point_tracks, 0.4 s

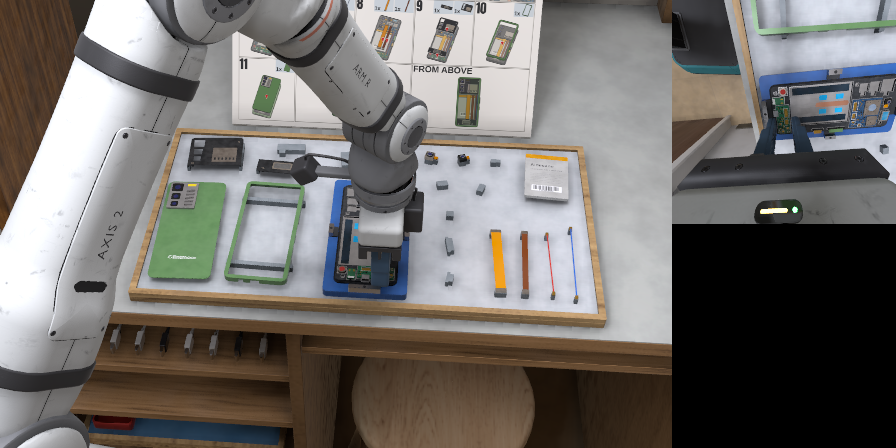R 53 51 1159, 1 69 72, 9 -72 69, 21. Base. Camera 912, -1 -69 -72
0: (382.0, 193.0, 1.073)
1: (378.9, 279.3, 1.145)
2: (380.8, 253.0, 1.174)
base: (0.000, 0.000, 0.000)

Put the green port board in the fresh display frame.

0: (382.2, 189.8, 1.070)
1: (379.5, 270.0, 1.149)
2: (380.5, 256.5, 1.163)
